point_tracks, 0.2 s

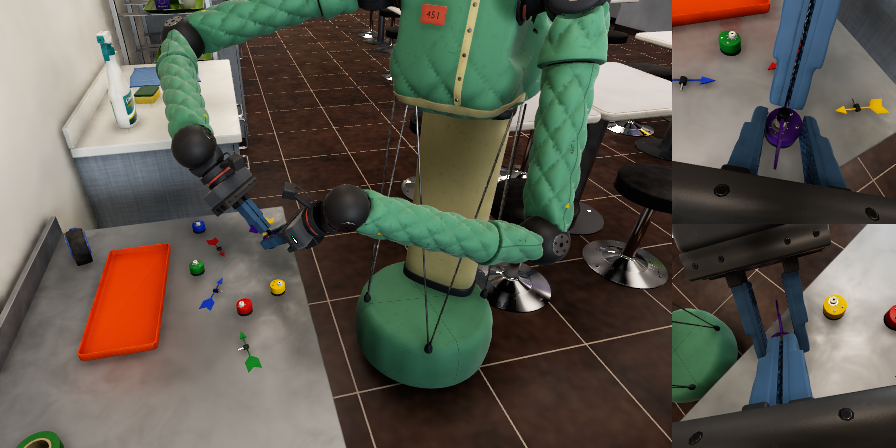R -154 4 933, 62 76 20, -39 52 -76, 1. L -137 31 948, -75 29 59, 39 -52 76, 29. Camera 639, 0 -82 -57
0: (223.0, 180.4, 0.908)
1: (264.0, 222.2, 0.941)
2: (258.7, 227.6, 0.924)
10: (311.5, 221.0, 0.877)
11: (276.4, 231.4, 0.967)
12: (264.9, 244.1, 0.929)

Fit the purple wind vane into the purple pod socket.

0: (222.9, 181.1, 0.908)
1: (263.7, 223.1, 0.941)
2: (258.7, 228.1, 0.926)
10: (311.5, 220.7, 0.877)
11: (273.1, 234.6, 0.955)
12: (268.3, 240.0, 0.939)
